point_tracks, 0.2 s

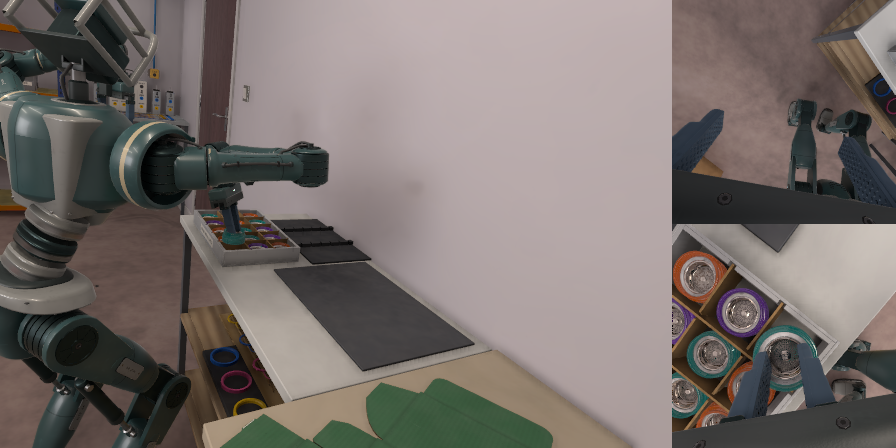R -282 13 1186, 16 96 24, -17 27 -95, 27. L -692 -323 1347, -15 94 30, 89 26 -37, 110. Base. Camera 499, 15 -94 -30
0: (223.5, 185.4, 1.157)
1: (236.4, 225.5, 1.208)
2: (229.7, 230.2, 1.164)
10: (114.7, 80.4, 1.311)
11: (129.6, 123.7, 1.323)
12: (100.6, 116.8, 1.371)
base: (0.000, 0.000, 0.000)

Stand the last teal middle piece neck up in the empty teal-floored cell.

0: (224.2, 190.4, 1.160)
1: (237.5, 229.9, 1.215)
2: (229.8, 235.5, 1.164)
10: (114.7, 80.5, 1.311)
11: (129.6, 123.8, 1.323)
12: (100.6, 116.9, 1.371)
